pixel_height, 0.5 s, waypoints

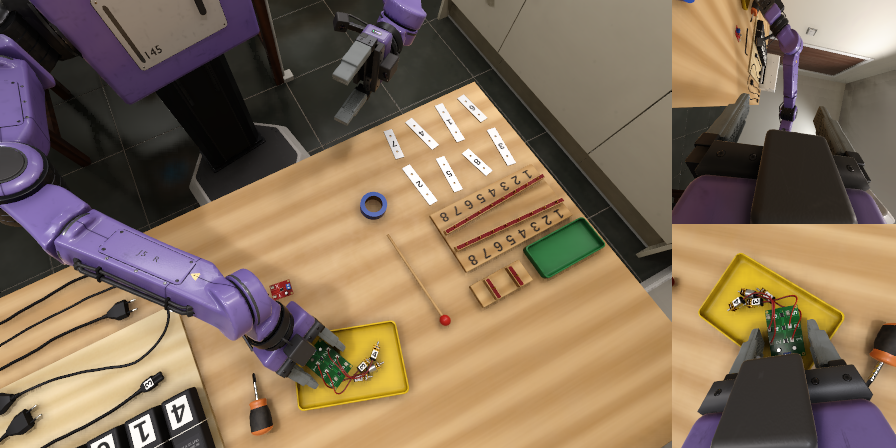R -40 611 -38, 51 77 -39, -62 1 -79, 64. L 0 467 391, -52 0 -85, 0 -100 0, 94. Camera 634, -3 95 33, 100 3 0

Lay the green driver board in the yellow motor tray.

R319360049 L343097167
